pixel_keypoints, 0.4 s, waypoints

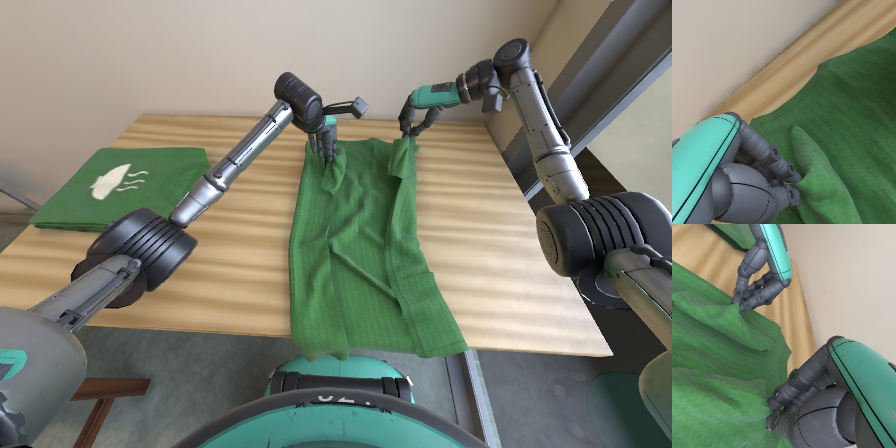R 182 -230 569, -20 44 87, -92 -38 -1, 0, tips 15 38 125, 22 51 126, 4 49 126, -12 47 122, -28 49 110. L -15 -182 592, 8 58 81, -17 81 -57, 0, tips 13 -40 125, 22 -51 126, 3 -51 127, -12 -47 122, -27 -49 110. Base. Head 3 46. Camera 1248, -1 -57 -82

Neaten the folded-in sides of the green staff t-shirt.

R598295500t506545474i496473486m501487492r500500500l500500500 L501318471507392472509384472t508455473i496525487m502516491r500499500l500500500 B500500500
